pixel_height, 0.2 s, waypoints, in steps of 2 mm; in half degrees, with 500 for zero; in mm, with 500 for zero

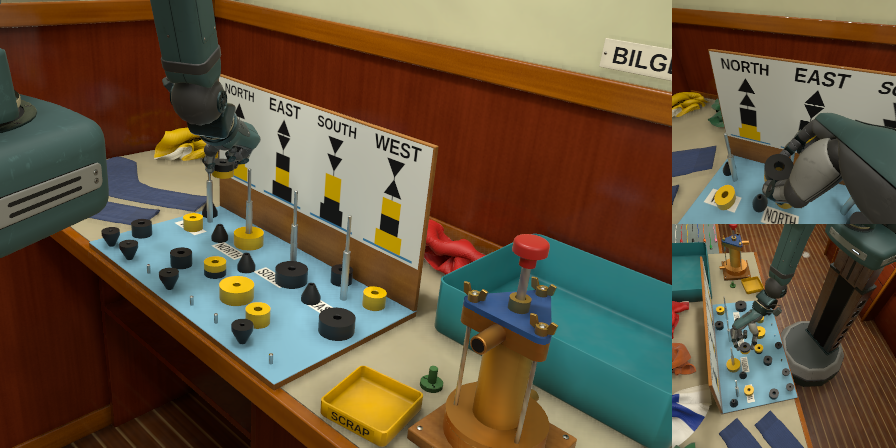R -173 403 1121, -36 82 45, 79 0 62, 19, tips 15 23 124, 15 70 125, 7 44 64. Camera 1400, 3 41 91, 100 -6 0

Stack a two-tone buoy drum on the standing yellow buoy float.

R249153506499507500486t501510498i502489498m500500500
